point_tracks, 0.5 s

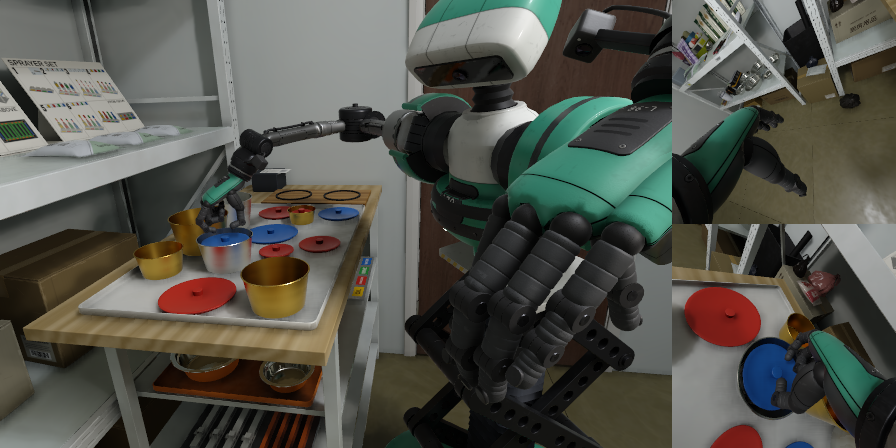R -265 19 982, 6 94 34, -91 18 -36, 17, tips 17 25 106, 18 70 108, 6 44 70, -10 41 63, -21 39 56. L 127 64 248, 4 95 32, 96 -13 26, 96, tips 15 12 123, 21 -106 124, 4 -106 125, -13 -107 122, -28 -104 102. Base. Camera 414, -4 -95 -32
0: (215.3, 181.6, 0.941)
1: (231.0, 229.6, 0.988)
2: (215.1, 232.5, 0.975)
3: (0.017, 0.025, 0.106)
4: (0.018, 0.070, 0.108)
5: (0.006, 0.044, 0.070)
6: (-0.010, 0.041, 0.063)
7: (-0.021, 0.039, 0.056)
10: (578.1, 124.1, 0.209)
11: (624.0, 311.8, 0.263)
12: (463.0, 350.4, 0.233)
13: (0.015, 0.012, 0.123)
14: (0.021, -0.106, 0.124)
15: (0.004, -0.106, 0.125)
16: (-0.013, -0.107, 0.122)
17: (-0.028, -0.104, 0.102)
base: (0.000, 0.000, 0.000)

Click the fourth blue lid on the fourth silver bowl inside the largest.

0: (213.5, 168.9, 0.932)
1: (229.2, 218.0, 0.979)
2: (213.7, 220.7, 0.966)
3: (0.017, 0.026, 0.107)
4: (0.017, 0.068, 0.108)
5: (0.006, 0.044, 0.074)
6: (-0.010, 0.040, 0.066)
7: (-0.022, 0.039, 0.060)
10: (578.5, 123.8, 0.209)
11: (624.2, 311.6, 0.263)
12: (463.3, 350.0, 0.233)
